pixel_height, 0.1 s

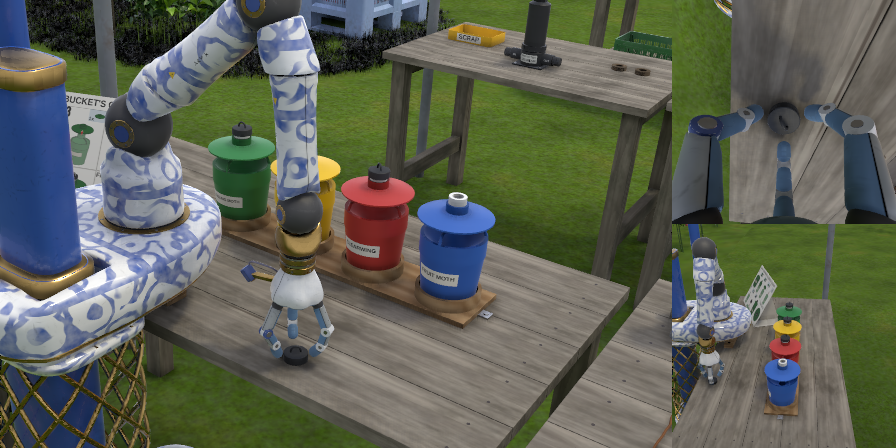R -35 844 1244, -1 100 0, 79 1 61, 54, tips 0 -35 147, 30 17 146, -30 17 147. Base. Camera 875, 2 44 90, 100 -4 0

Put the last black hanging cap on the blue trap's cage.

R294349017500500500492t500505500i496498500m505497499 B500500500
